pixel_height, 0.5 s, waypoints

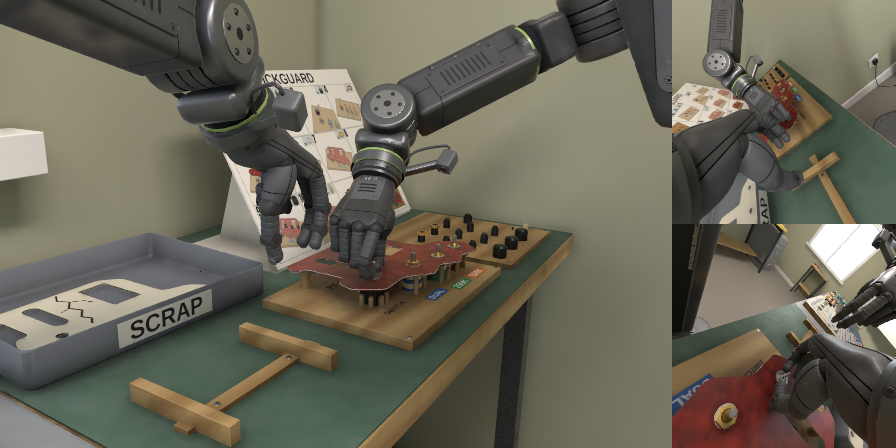R 42 243 653, -2 100 -5, -34 -6 -94, 6, tips 14 26 90, 15 52 91, 5 36 60, -8 34 53, -18 33 49. L -38 165 532, 0 100 0, -52 0 -85, 40, tips 13 -13 104, 20 -66 105, 6 -65 105, -8 -34 56, -18 -33 50. Base. Camera 273, 0 26 96, 100 -1 0

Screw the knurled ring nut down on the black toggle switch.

R371276030499570501501t500499500i500501500m500500500r500500500l500501500 L291243108500500500499t500500500i500501500m500499500r499500500l500500500 B500500500
